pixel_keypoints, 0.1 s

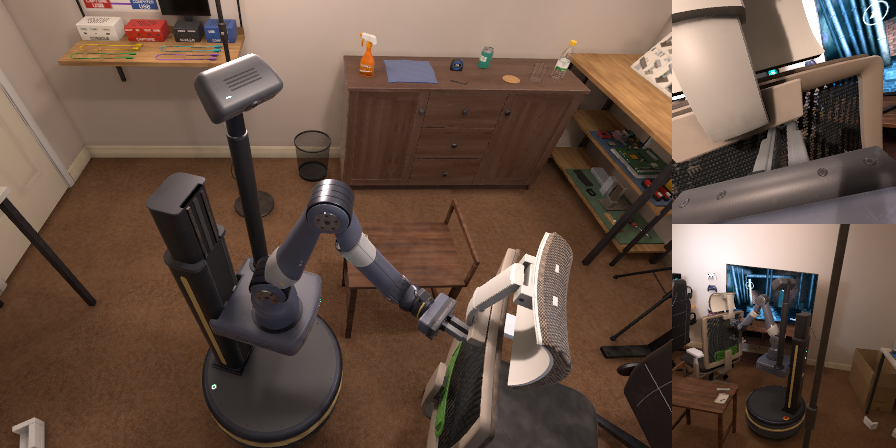R 330 278 889, 75 46 -47, -66 53 -53, 11. Base. Camera 1783, 4 -67 -74

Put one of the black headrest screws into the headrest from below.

R593623502636663494632671501 B500500500
